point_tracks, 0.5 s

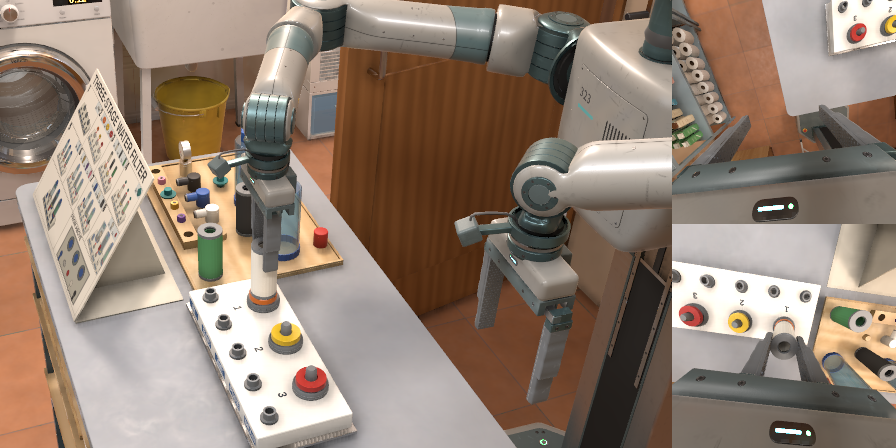R -118 52 1618, -6 82 57, -39 -55 74, 42. L 217 162 1206, -6 82 57, -34 -55 76, 128. Base. Camera 1110, 6 -82 -57
0: (265.6, 193.6, 1.550)
1: (270.3, 264.7, 1.595)
2: (257.9, 243.4, 1.642)
10: (526.3, 276.8, 1.138)
11: (482.8, 315.8, 1.263)
12: (539.3, 394.1, 1.150)
base: (0.000, 0.000, 0.000)

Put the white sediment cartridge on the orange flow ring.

0: (265.7, 193.7, 1.550)
1: (271.5, 266.7, 1.591)
2: (256.9, 241.7, 1.646)
10: (526.2, 276.9, 1.138)
11: (482.7, 316.0, 1.263)
12: (539.3, 394.1, 1.150)
